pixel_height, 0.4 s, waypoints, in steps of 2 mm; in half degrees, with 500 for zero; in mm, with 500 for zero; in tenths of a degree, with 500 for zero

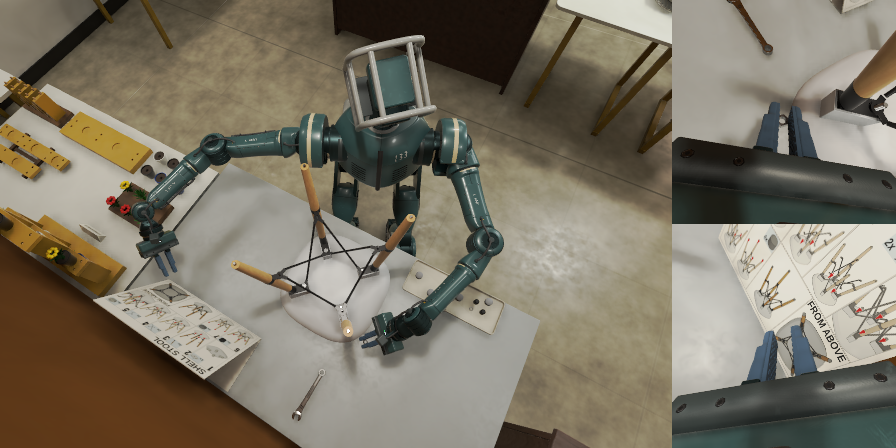R -610 1118 339, 22 66 -72, -68 -43 -60, 18. L 20 1185 119, -69 70 -19, -28 -2 96, 12. Base. Camera 2003, -5 91 40, 100 6 0

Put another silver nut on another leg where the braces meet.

R169270443 L359313432499546518488
